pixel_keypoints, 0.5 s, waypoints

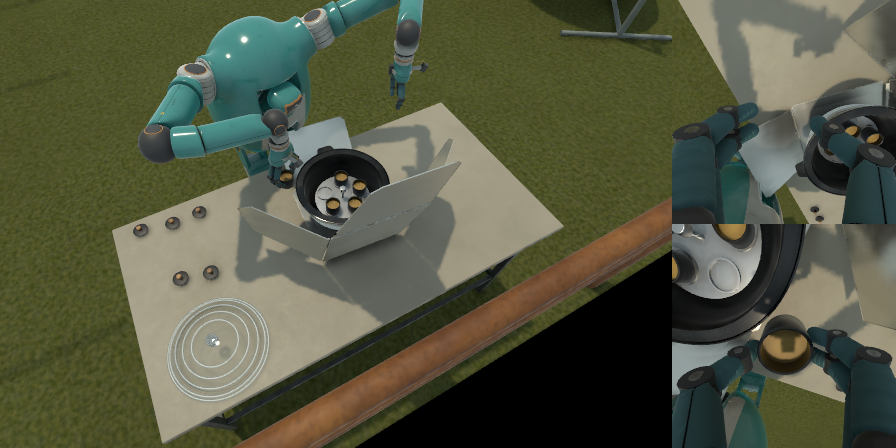R -164 -156 1199, 1 52 86, -58 70 -42, 43, tips 0 -30 145, 12 30 146, -12 30 146. L 211 -433 1262, 1 52 86, 5 86 -51, 51, tips 0 35 146, 12 -33 147, -12 -34 147. Base. Camera 1185, 0 -52 -85

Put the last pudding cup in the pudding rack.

R482391553486420547481434551t500514497i500489498m500489498 L565266500561323498558299502t500500500i500500500m500500500 B500500500
